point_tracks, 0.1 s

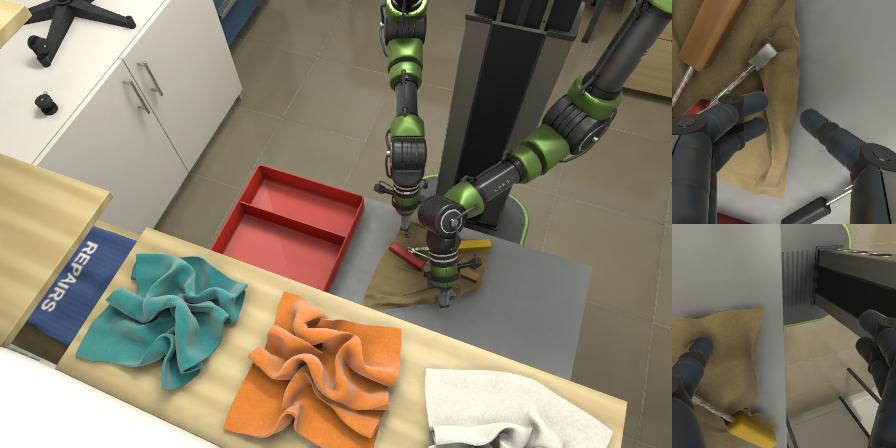R 202 -40 1313, 28 21 94, 27 -95 14, 118, tips 0 -68 146, 12 67 147, -12 67 147. L 238 153 1185, 8 48 87, 10 87 -48, 25, tips 0 22 145, 12 -21 147, -12 -21 147. Base. Camera 1183, -8 -48 -88
0: (406.1, 195.5, 1.201)
1: (406.2, 233.1, 1.304)
2: (419.6, 182.7, 1.322)
3: (0.000, -0.068, 0.146)
4: (0.012, 0.067, 0.147)
5: (-0.012, 0.067, 0.147)
10: (442.0, 267.7, 1.080)
11: (438.5, 297.4, 1.174)
12: (434.7, 279.3, 1.196)
13: (0.000, 0.022, 0.145)
14: (0.012, -0.021, 0.147)
15: (-0.012, -0.021, 0.147)
base: (0.000, 0.000, 0.000)

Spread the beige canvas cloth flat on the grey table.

0: (406.0, 196.9, 1.204)
1: (406.3, 234.2, 1.308)
2: (419.8, 182.3, 1.324)
3: (0.000, -0.071, 0.145)
5: (-0.012, 0.067, 0.146)
10: (442.2, 270.3, 1.084)
11: (438.4, 298.7, 1.180)
12: (434.6, 280.4, 1.201)
